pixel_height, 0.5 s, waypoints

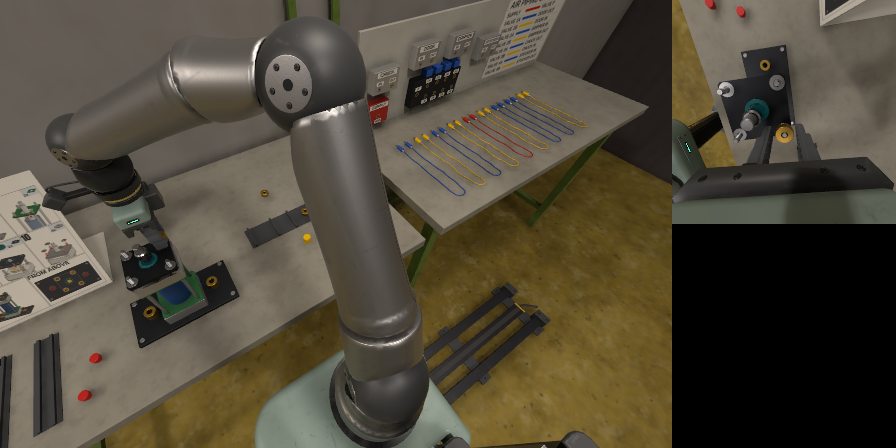R -356 473 348, 0 100 0, -49 0 87, 32. Base. Camera 678, 0 78 63, 100 0 0

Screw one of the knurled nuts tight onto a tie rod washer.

R158235205500372500500 B500500500
